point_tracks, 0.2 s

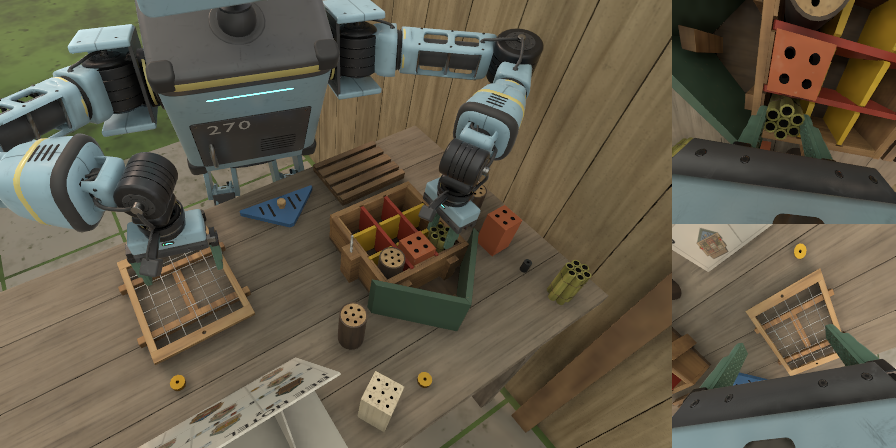R -266 79 768, -3 63 78, -96 21 -20, 110. L 227 22 952, -2 64 77, -50 -67 54, 45. Base. Camera 1651, 2 -63 -77
0: (163.7, 225.1, 0.675)
1: (220.3, 259.8, 0.781)
2: (143.8, 276.9, 0.755)
10: (452.3, 195.0, 0.860)
11: (430.5, 223.1, 0.970)
12: (449.6, 243.6, 0.935)
base: (0.000, 0.000, 0.000)

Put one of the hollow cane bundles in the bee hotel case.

0: (163.6, 225.0, 0.675)
1: (220.2, 259.8, 0.782)
2: (143.7, 276.8, 0.755)
10: (452.2, 195.3, 0.861)
11: (428.4, 221.1, 0.975)
12: (451.8, 246.3, 0.931)
